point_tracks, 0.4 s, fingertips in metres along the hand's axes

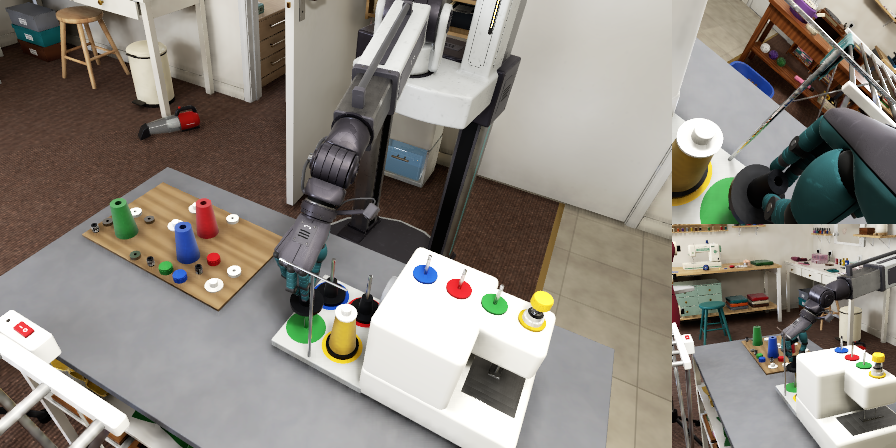R -56 118 866, -6 76 65, -48 54 -69, 16, tips 15 29 122, 23 63 123, 7 58 123, -8 29 64, -17 30 57. Base. Camera 798, 6 -76 -65
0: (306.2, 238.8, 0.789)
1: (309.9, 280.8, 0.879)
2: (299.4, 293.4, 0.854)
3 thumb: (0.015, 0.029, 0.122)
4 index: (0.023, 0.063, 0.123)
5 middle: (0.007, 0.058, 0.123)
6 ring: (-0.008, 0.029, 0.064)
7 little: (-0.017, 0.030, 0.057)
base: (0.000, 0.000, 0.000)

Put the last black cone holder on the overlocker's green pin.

0: (305.7, 260.4, 0.822)
1: (307.2, 301.4, 0.907)
2: (301.3, 308.7, 0.892)
3 thumb: (0.015, 0.037, 0.120)
4 index: (0.023, 0.061, 0.122)
5 middle: (0.006, 0.052, 0.121)
6 ring: (-0.008, 0.029, 0.063)
7 little: (-0.016, 0.031, 0.057)
